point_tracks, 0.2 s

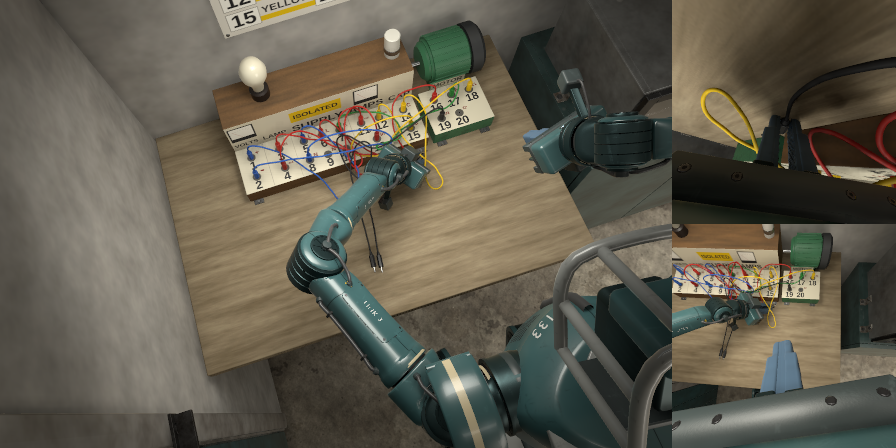R 317 -138 864, -17 -18 97, 83 -55 5, 0. L 194 -150 1287, 47 -22 85, -76 -58 27, 11. Base. Camera 2051, -8 -33 -94
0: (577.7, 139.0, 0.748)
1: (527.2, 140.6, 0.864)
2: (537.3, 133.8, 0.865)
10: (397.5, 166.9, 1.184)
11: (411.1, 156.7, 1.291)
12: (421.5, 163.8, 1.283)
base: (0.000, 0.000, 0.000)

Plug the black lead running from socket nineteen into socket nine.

0: (577.4, 138.6, 0.748)
1: (526.9, 140.3, 0.864)
2: (537.1, 133.5, 0.865)
10: (397.4, 167.6, 1.188)
11: (412.8, 158.9, 1.293)
12: (419.7, 163.6, 1.287)
